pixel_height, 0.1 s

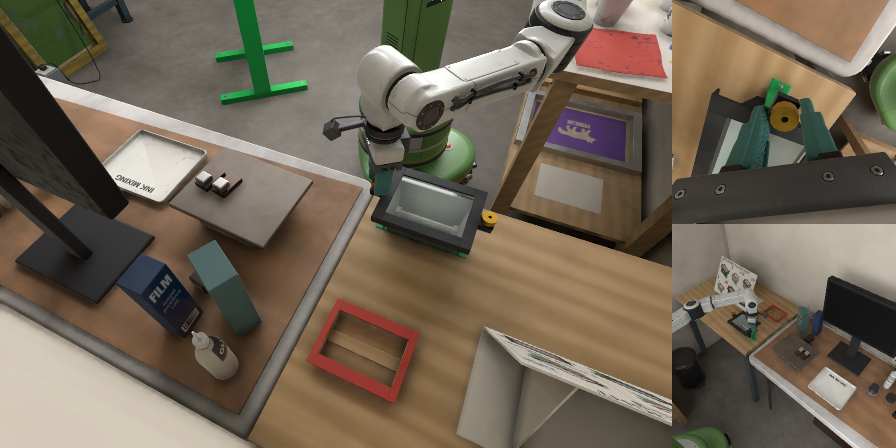R 68 560 500, 0 100 0, -19 0 98, 34. Base. Camera 692, -2 81 58, 100 3 0

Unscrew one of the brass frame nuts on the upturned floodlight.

R378180131500487500506 B500500500
